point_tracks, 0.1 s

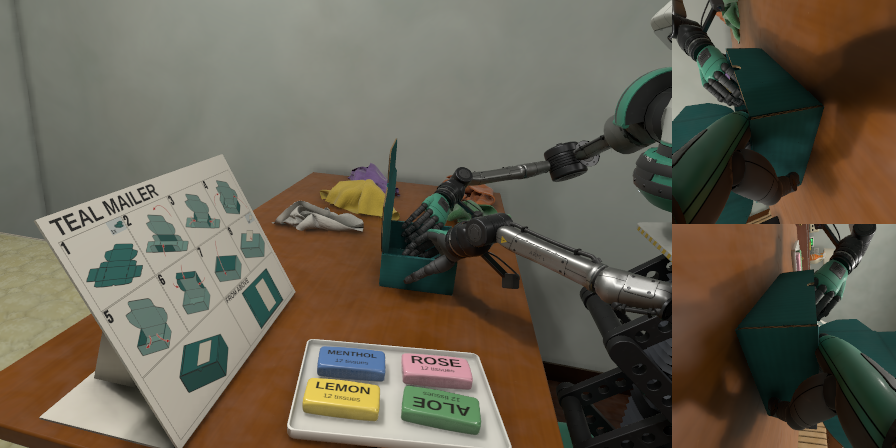R 188 41 1170, -75 65 13, -4 15 -99, 23, tips 15 27 124, 21 65 125, 4 65 125, -13 66 122, -28 68 110. L 156 106 963, -74 55 37, -30 22 -93, 20, tips 15 -29 124, 21 -64 125, 4 -64 126, -13 -65 121, -27 -67 109. Base. Camera 434, 5 -95 -32
0: (447.8, 208.0, 1.155)
1: (409.4, 237.9, 1.192)
2: (411.5, 241.1, 1.149)
3: (0.015, 0.027, 0.124)
4: (0.021, 0.065, 0.125)
5: (0.004, 0.065, 0.125)
6: (-0.013, 0.066, 0.122)
7: (-0.028, 0.068, 0.110)
10: (460.2, 243.4, 0.918)
11: (409.4, 278.0, 0.944)
12: (412.4, 271.7, 0.981)
13: (0.015, -0.029, 0.124)
14: (0.021, -0.064, 0.125)
15: (0.004, -0.064, 0.126)
16: (-0.013, -0.065, 0.121)
17: (-0.027, -0.067, 0.109)
base: (0.000, 0.000, 0.000)

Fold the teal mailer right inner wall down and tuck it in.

0: (448.4, 214.7, 1.157)
1: (408.9, 242.9, 1.194)
2: (411.0, 246.6, 1.152)
4: (0.021, 0.066, 0.125)
10: (459.3, 243.8, 0.919)
11: (408.6, 278.4, 0.945)
12: (411.6, 272.0, 0.982)
14: (0.021, -0.065, 0.125)
